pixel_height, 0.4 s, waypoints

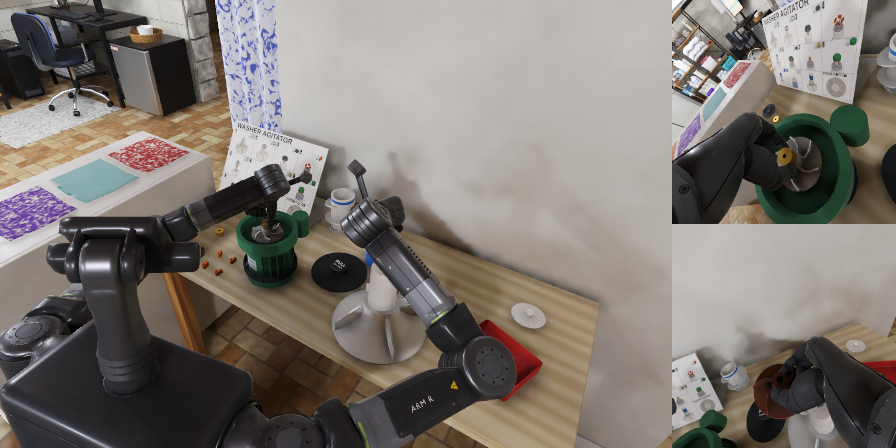R 91 562 791, -32 62 72, 91 0 41, 11, tips 15 28 124, 15 64 125, 7 45 63, -10 43 56, -22 42 51. L -185 730 966, 0 100 1, 52 1 -85, 10, tips 16 -29 124, 16 -65 125, 6 -43 72, -10 -40 64, -21 -39 58. Base. Camera 928, 1 61 80, 100 -2 0

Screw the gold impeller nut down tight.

R370210366500500500489t503522493i504477491m500500500r500500501l500500500 L265221198499596500490t502471489i504528488m500500495r500500496l501500496 B500500500
